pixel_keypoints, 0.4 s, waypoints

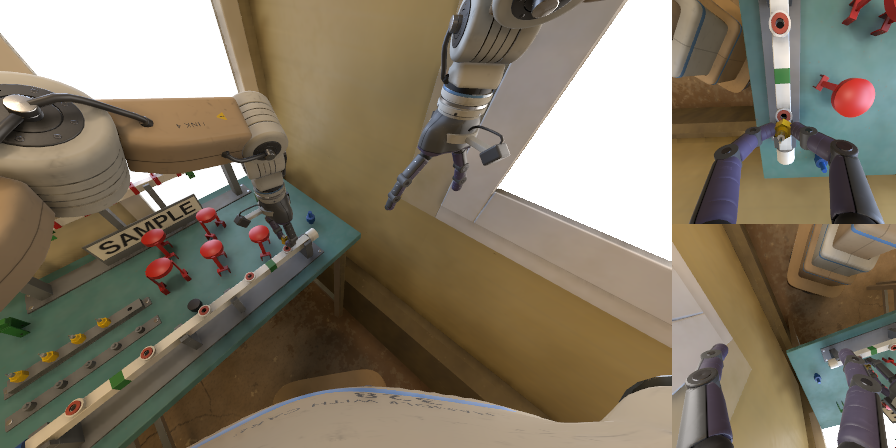R 166 -57 415, -1 66 75, -93 27 -24, 126, tips 0 -74 146, 0 74 147. L -131 37 569, 0 66 75, -72 -52 45, 12, tips 0 14 145, 0 -15 146. Base. Camera 587, 0 -66 -75

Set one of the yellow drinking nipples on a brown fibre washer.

R613360500i500500500 L439475514446522507451528517t500487494i500516493 B500500500
